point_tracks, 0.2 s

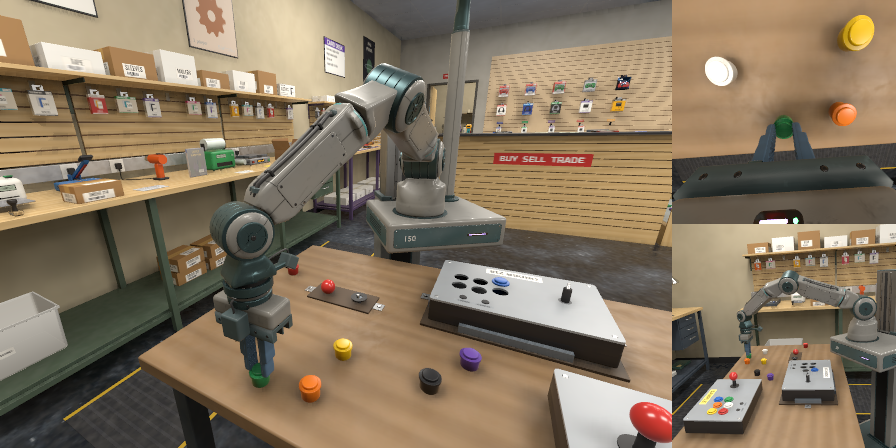R -122 221 476, 3 95 30, 88 12 -45, 23. Base. Camera 391, -2 -95 -31
0: (249.7, 295.9, 0.439)
1: (247.9, 357.9, 0.485)
2: (268.8, 366.9, 0.466)
base: (0.000, 0.000, 0.000)

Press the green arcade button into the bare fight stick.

0: (251.2, 289.7, 0.437)
1: (254.7, 354.9, 0.478)
2: (264.4, 359.0, 0.469)
